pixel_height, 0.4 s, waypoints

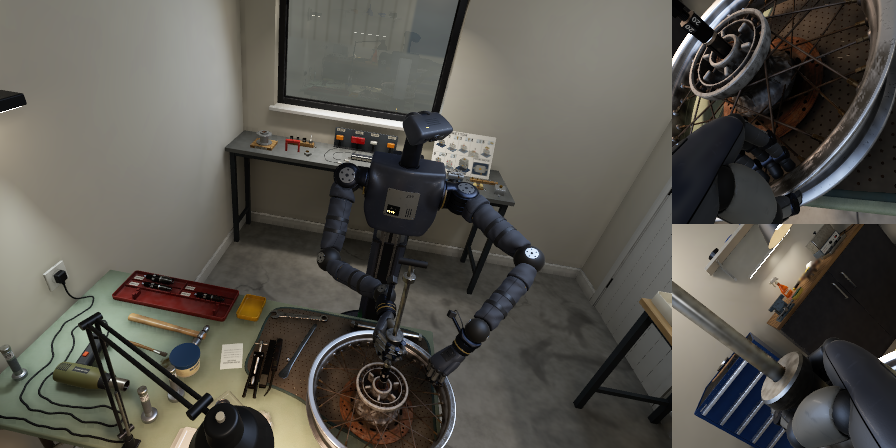R 275 834 675, 57 6 -82, -82 1 -57, 0, tips 16 45 121, 20 54 123, 5 43 122, -12 50 120, -28 77 109. L 455 1060 776, 14 99 5, 92 -15 35, 17, tips 16 -33 123, 21 -65 125, 5 -66 125, -12 -67 122, -28 -61 109. Base. Camera 1157, 6 54 84, 99 -11 0

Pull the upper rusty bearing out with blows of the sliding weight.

R416298519499500500500t506535476i500480490m500493496r500497499l500497500 L437373097501499497485t503469486i499523491m500512495r500505499l500500500 B500500500
